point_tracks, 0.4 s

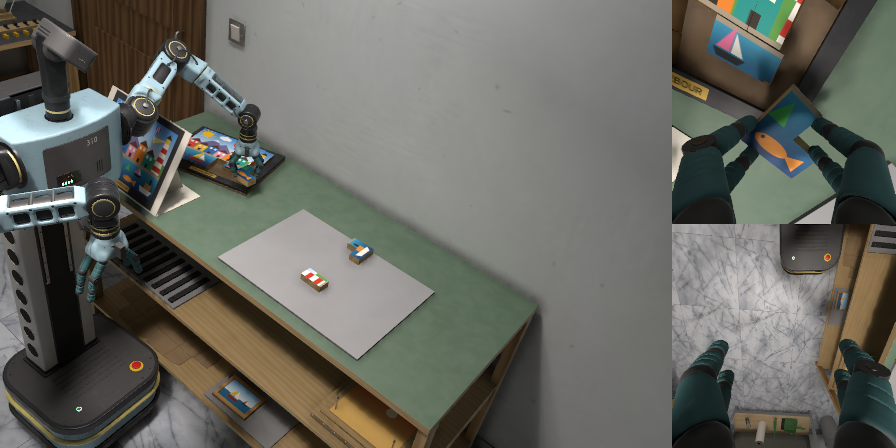R -510 122 1411, -15 79 60, 56 -43 71, 112, tips 19 -66 131, 19 66 131, -19 66 131, -19 -66 131. L -320 -184 2219, -14 79 60, 99 7 13, 55, tips 18 35 131, 19 -36 131, -19 -36 131, -19 36 131. Base. Camera 1301, 15 -79 -59
0: (105.2, 235.9, 1.340)
1: (84.2, 292.0, 1.365)
2: (132.1, 263.4, 1.458)
3: (0.019, -0.066, 0.131)
4: (0.019, 0.066, 0.131)
5: (-0.019, 0.066, 0.131)
6: (-0.019, -0.066, 0.131)
10: (246.7, 141.7, 2.147)
11: (255.5, 171.9, 2.224)
12: (234.2, 170.1, 2.214)
13: (0.018, 0.035, 0.131)
14: (0.019, -0.036, 0.131)
15: (-0.019, -0.036, 0.131)
16: (-0.019, 0.036, 0.131)
base: (0.000, 0.000, 0.000)

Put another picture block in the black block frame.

0: (105.2, 235.6, 1.340)
1: (84.2, 291.8, 1.365)
2: (132.1, 263.3, 1.458)
10: (234.6, 137.0, 2.170)
11: (241.4, 165.6, 2.253)
12: (224.8, 166.8, 2.231)
13: (0.018, 0.028, 0.130)
14: (0.019, -0.022, 0.130)
15: (-0.019, -0.022, 0.129)
16: (-0.019, 0.022, 0.129)
